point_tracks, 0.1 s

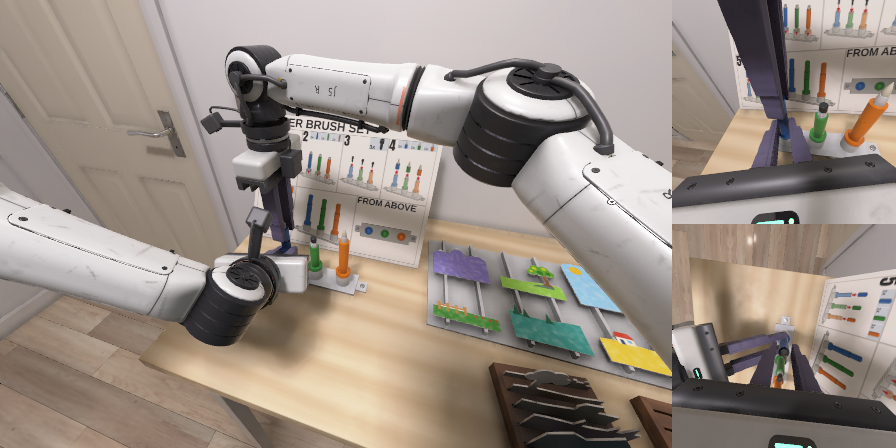R -102 10 478, 0 79 61, 31 -58 75, 27. L -102 59 508, 4 -9 100, 100 2 -4, 18. Base. Head -12 38. Camera 1271, 0 -79 -62
0: (272.9, 171.4, 0.405)
1: (276.5, 235.6, 0.460)
2: (287.8, 221.2, 0.496)
10: (267.8, 267.1, 0.388)
11: (294.9, 252.0, 0.507)
12: (276.7, 251.5, 0.509)
base: (0.000, 0.000, 0.000)
head: (-0.208, 0.663)

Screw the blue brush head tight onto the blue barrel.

0: (272.7, 171.4, 0.405)
1: (282.8, 235.8, 0.460)
2: (281.9, 221.0, 0.496)
10: (267.3, 267.2, 0.388)
11: (293.5, 252.0, 0.507)
12: (277.1, 251.5, 0.508)
